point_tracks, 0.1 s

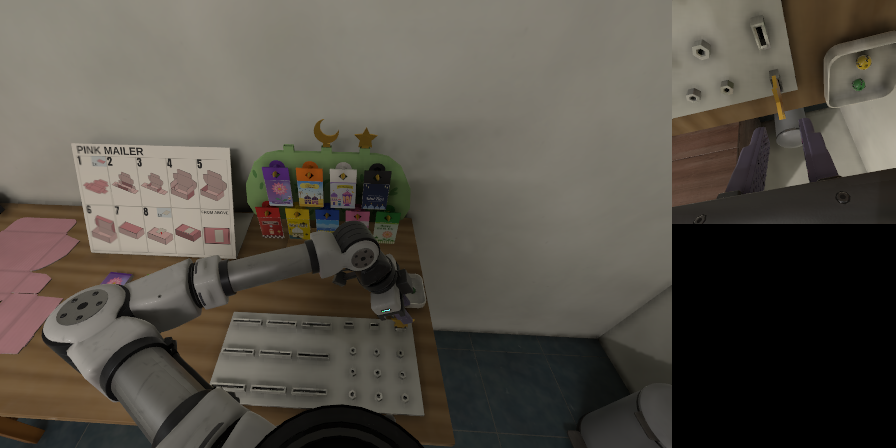R 143 178 607, 50 64 58, 6 -70 72, 30. Base. Camera 1402, 0 -72 -69
0: (380.2, 278.2, 0.538)
1: (405.2, 320.0, 0.590)
2: (402.6, 298.4, 0.625)
base: (0.000, 0.000, 0.000)

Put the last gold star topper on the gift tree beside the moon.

0: (379.2, 285.3, 0.553)
1: (403.2, 323.2, 0.609)
2: (401.1, 306.1, 0.638)
